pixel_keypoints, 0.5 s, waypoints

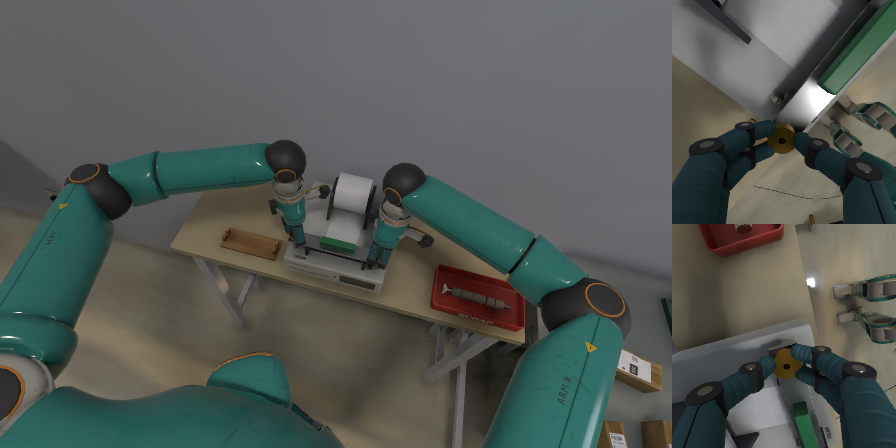R 103 64 769, -4 55 84, -47 73 -50, 15, tips 0 -16 145, 12 14 146, -12 17 146. L -92 20 790, -3 54 84, 35 80 -50, 15, tips 0 17 144, 12 -16 146, -12 -16 146. Base. Camera 1586, 4 -55 -84

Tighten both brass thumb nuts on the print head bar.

R555497498550543487541541510t500536477i500471485m500468484 L453464500455514506461506494t500464477i500530485m500529486 B500500500
